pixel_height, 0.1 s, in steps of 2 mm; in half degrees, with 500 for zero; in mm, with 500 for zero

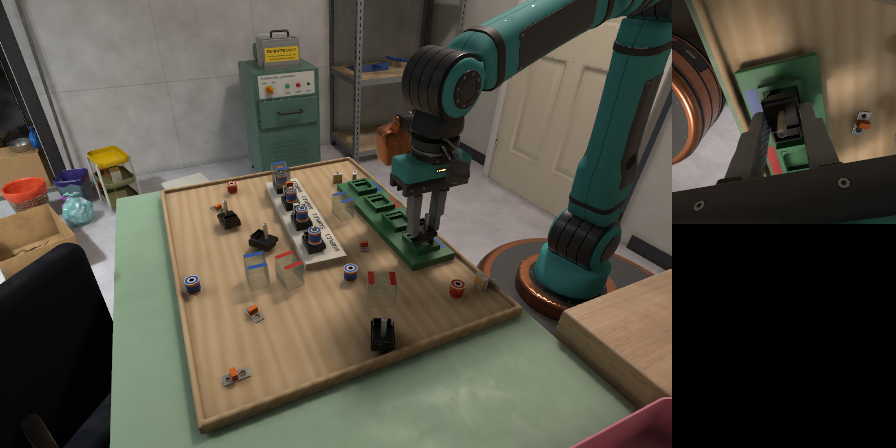R 140 362 563, 0 100 0, -92 0 -40, 29. Camera 1263, 0 54 84, 100 0 0

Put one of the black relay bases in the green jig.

R422229446500500500494
